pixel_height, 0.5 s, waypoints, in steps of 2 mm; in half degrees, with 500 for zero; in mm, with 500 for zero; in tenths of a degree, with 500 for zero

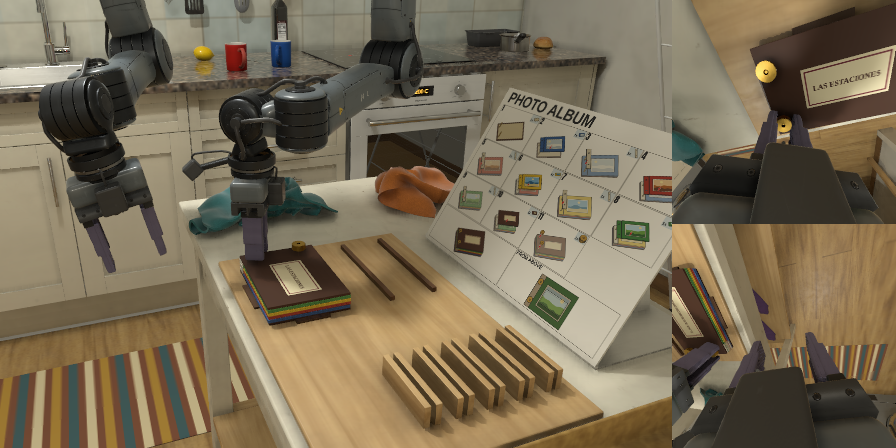R -277 372 759, 19 98 8, -91 21 -37, 60. L -121 411 858, 0 100 0, -8 0 -100, 21. Base. Camera 1283, 0 40 92, 100 -1 0

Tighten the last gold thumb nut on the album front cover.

R134252456500501500500 L256247436500507500515 B500500500
